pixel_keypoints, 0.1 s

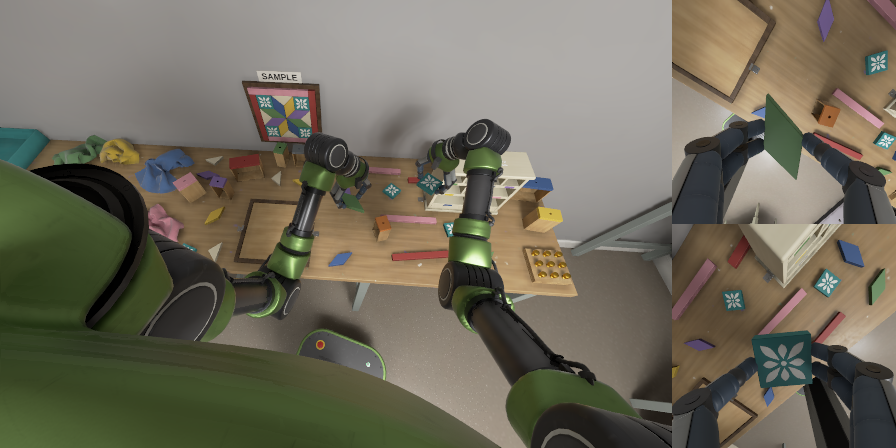R 300 -133 815, 1 47 88, 71 62 -34, 54, tips 0 -36 145, 12 35 147, -12 35 147. L 43 -76 773, 0 48 88, 91 -36 20, 37, tips 0 27 145, 12 -27 147, -12 -27 147. Base. Head 20 61. Camera 938, 0 -48 -88

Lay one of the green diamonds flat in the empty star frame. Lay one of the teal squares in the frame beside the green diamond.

R606396500585428497601444503t500510499i500491499m500491499 L516422500520457498508465502t500490497i500509498m500509498 B501503503
